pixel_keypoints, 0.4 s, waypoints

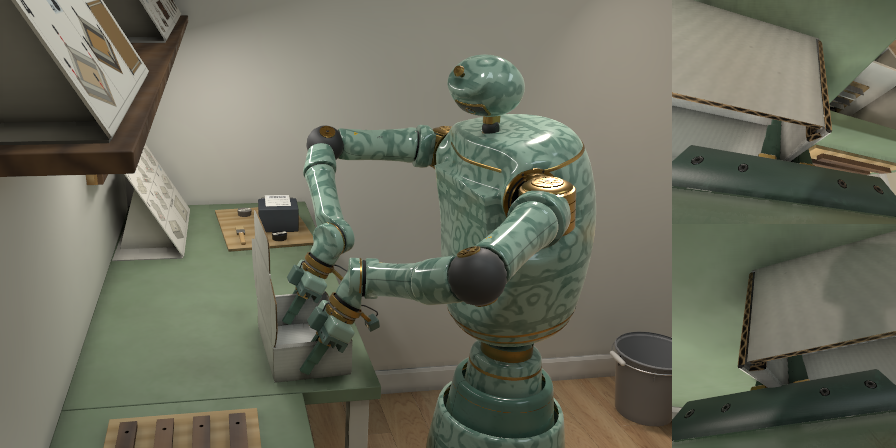R -109 209 1633, -50 85 17, 23 32 -92, 10. L -59 277 1420, -53 83 16, 25 33 -91, 9. Base. Camera 766, 2 -94 -33

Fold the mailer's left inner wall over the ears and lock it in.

R478576502450639499452645503 L502642502471720504468711500 B500500500
